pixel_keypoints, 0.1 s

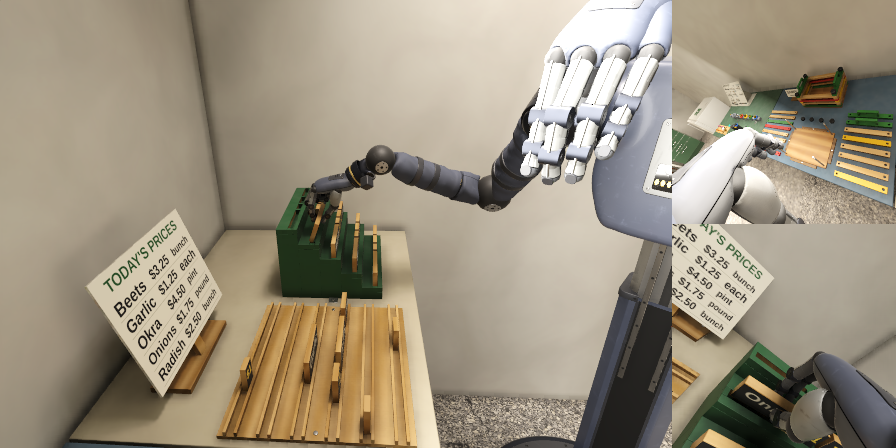R -46 -19 1087, -27 83 49, -95 -30 -1, 7, tips 15 35 125, 24 56 126, 6 57 125, -10 43 56, -22 41 51. L 204 -66 366, 3 91 41, 72 -31 62, 96, tips 15 12 123, 21 -106 124, 4 -106 125, -13 -107 122, -28 -104 102. Base. Camera 633, -3 -91 -41

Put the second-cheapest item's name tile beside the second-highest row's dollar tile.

R495430499487492499480489499t503516495i498492497m500492496r500500500l501500501 L758159500
